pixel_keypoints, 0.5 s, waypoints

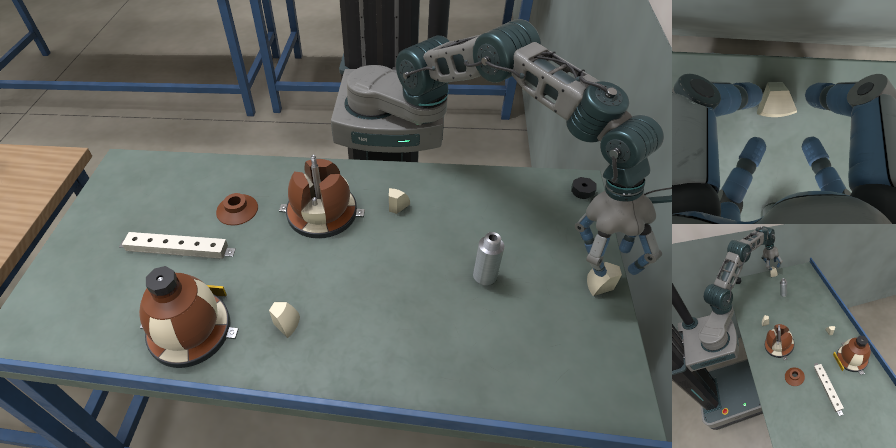R 541 65 1012, 21 76 61, -78 51 -37, 62, tips 0 -40 157, 40 0 157, 0 40 158, -40 0 157. Base. Camera 1785, -9 -66 -74

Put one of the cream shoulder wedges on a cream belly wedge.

R769513552775561549749597549t500500500i501500500m500501499r500500500 B500500500
